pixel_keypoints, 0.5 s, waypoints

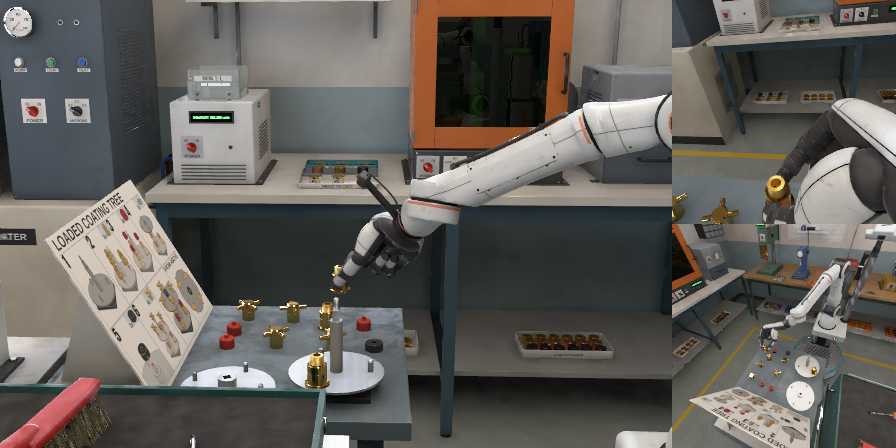R 13 97 1555, -62 71 33, 20 -26 94, 10, tips 21 43 176, 22 87 178, 10 62 93, -14 58 83, -30 58 75. Base. Camera 588, 0 -97 -26

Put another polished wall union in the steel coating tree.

R560508424515583427517578422t503525492i504476492m500502495r499502497l499502497 B500500500
